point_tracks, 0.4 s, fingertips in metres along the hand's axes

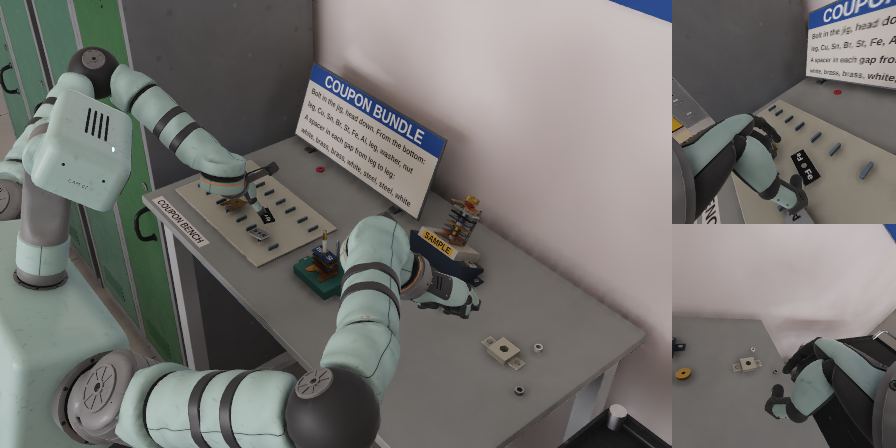R 160 126 1116, 8 51 86, 98 13 -17, 11, tips 15 23 90, 14 56 91, 5 37 62. L -155 -42 1527, 39 62 68, 39 56 -73, 34, tips 13 -8 93, 13 -71 93, 5 -36 62. Base. Camera 937, 0 -79 -61
0: (448.9, 272.1, 1.013)
1: (434.6, 307.9, 1.118)
2: (455.6, 311.0, 1.113)
3 thumb: (0.015, 0.023, 0.090)
4 index: (0.014, 0.056, 0.091)
5 middle: (0.005, 0.037, 0.062)
10: (227.8, 161.5, 1.445)
11: (261.5, 209.2, 1.507)
12: (253.1, 194.6, 1.546)
13 thumb: (0.013, -0.008, 0.093)
14 index: (0.013, -0.071, 0.093)
15 middle: (0.005, -0.036, 0.062)
base: (0.000, 0.000, 0.000)

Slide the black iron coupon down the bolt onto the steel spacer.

0: (448.9, 272.0, 1.013)
1: (434.6, 307.9, 1.118)
2: (455.5, 311.0, 1.113)
3 thumb: (0.015, 0.023, 0.091)
4 index: (0.015, 0.055, 0.092)
10: (235.0, 169.5, 1.462)
11: (268.0, 216.5, 1.524)
12: (259.5, 201.8, 1.564)
14 index: (0.013, -0.072, 0.093)
